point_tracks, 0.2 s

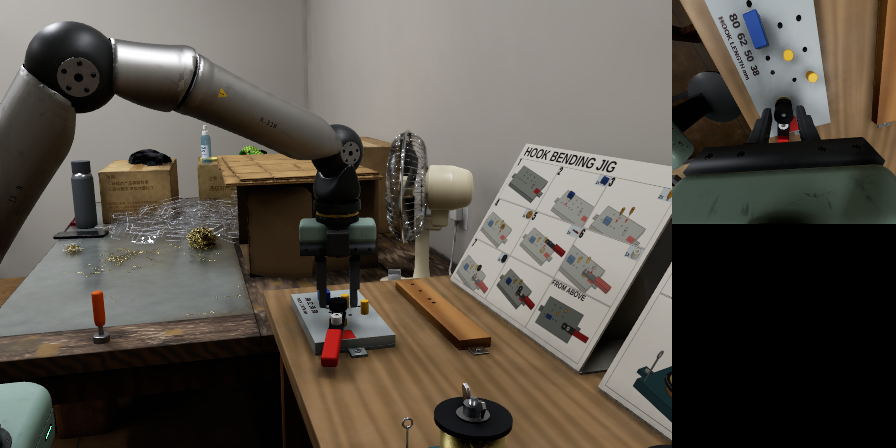R 3 113 944, 1 98 21, 100 -1 1, 35. Base. Camera 374, -1 -98 -21
0: (336.4, 220.2, 0.918)
1: (319.2, 297.7, 0.943)
2: (355.3, 297.1, 0.944)
base: (0.000, 0.000, 0.000)

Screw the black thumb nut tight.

0: (336.4, 220.2, 0.918)
1: (321.2, 300.4, 0.931)
2: (353.0, 294.4, 0.956)
